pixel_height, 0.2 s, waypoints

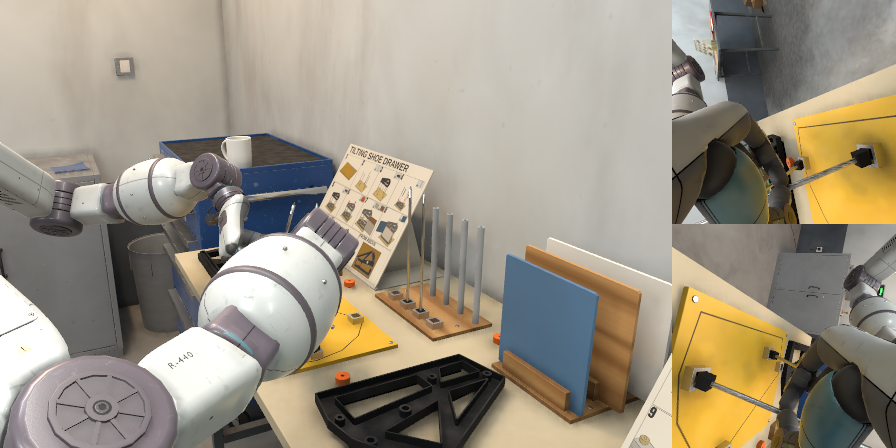R -42 430 981, 41 55 72, -90 12 41, 0, tips 25 47 133, 28 67 136, 8 55 79. L -121 429 1068, 80 58 -15, 28 -14 95, 0, tips 24 -48 133, 27 -67 136, 9 -55 79. Base. Camera 547, 0 30 96, 100 1 0

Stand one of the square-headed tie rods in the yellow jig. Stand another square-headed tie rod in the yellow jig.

R310290118508498489500t501505498i501494497m500500500 L271272119503502487500t501495498i501505497m500501500 B499500500
